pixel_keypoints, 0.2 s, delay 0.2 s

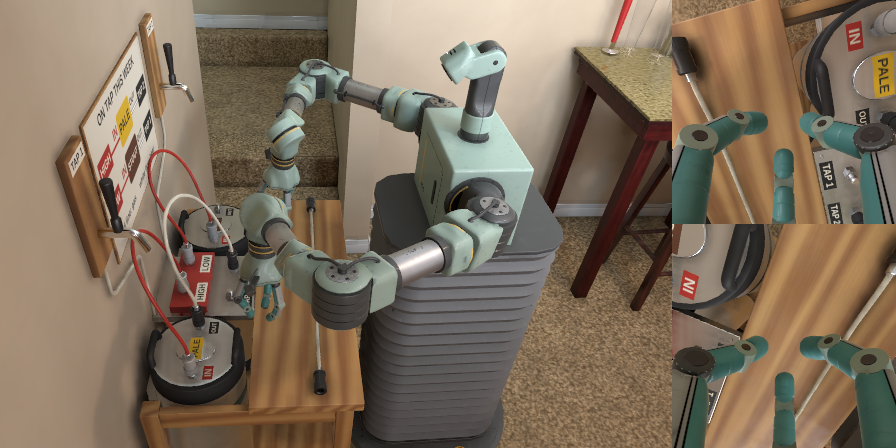R -157 -48 1508, -14 71 69, 99 14 6, 31, tips 0 -24 147, 20 12 147, -20 12 147. L -162 187 1200, -8 87 49, -93 11 -35, 32, tips 0 24 147, 21 -12 147, -21 -12 147. Base. Camera 1045, 4 -78 -63

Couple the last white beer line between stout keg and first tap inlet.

R455427509445465521465463523t500499500i500500500m500500500 L443561521437639505457636494t500501500i500500499m500500500 B500500500
